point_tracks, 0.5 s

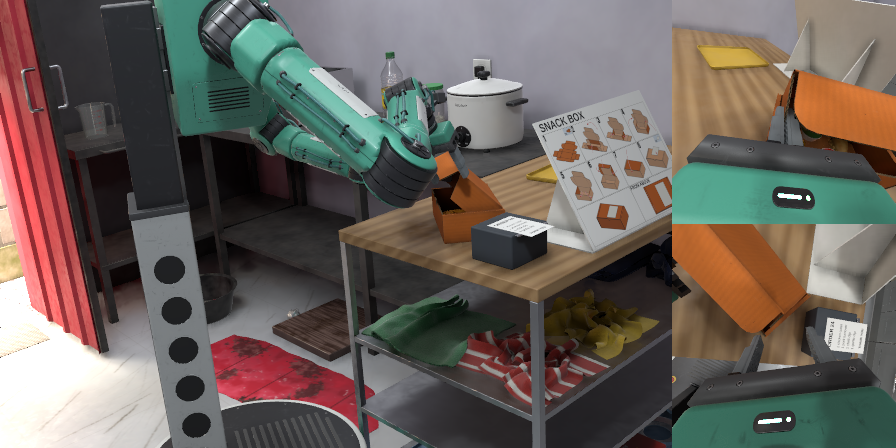R 248 -108 1712, 50 73 47, 78 -15 -60, 64. L 275 -117 1939, 99 11 8, 4 26 -96, 2. Base. Camera 629, -10 -94 -32
0: (423.6, 130.9, 1.656)
1: (431.7, 177.2, 1.738)
2: (465.0, 170.0, 1.687)
10: (398.1, 170.2, 1.930)
11: (446.4, 176.8, 1.929)
12: (444.8, 175.0, 1.950)
base: (0.000, 0.000, 0.000)

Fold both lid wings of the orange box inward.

0: (439.5, 116.3, 1.654)
1: (431.8, 167.7, 1.727)
2: (469.6, 161.7, 1.703)
10: (398.6, 170.1, 1.930)
11: (446.8, 177.0, 1.930)
12: (445.3, 175.4, 1.949)
